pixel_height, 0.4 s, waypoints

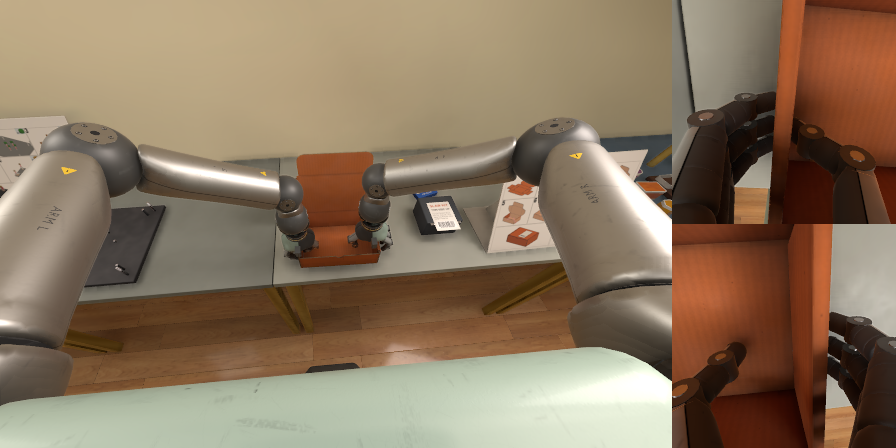R 108 684 412, 7 98 16, 99 -8 8, 69, tips 0 -44 145, 23 43 147, 0 43 147, -23 42 146. L -108 684 386, -3 98 19, 100 1 7, 4, tips 0 9 141, 23 -13 145, 0 -13 145, -23 -13 145. Base. Head -5 54. Camera 713, 0 81 58, 100 0 0

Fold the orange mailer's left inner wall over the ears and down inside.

R369239028500500500501t500500500i500501500m500500500r500500500 L303246029500500500496t500480489i500512495m500513495r500514495
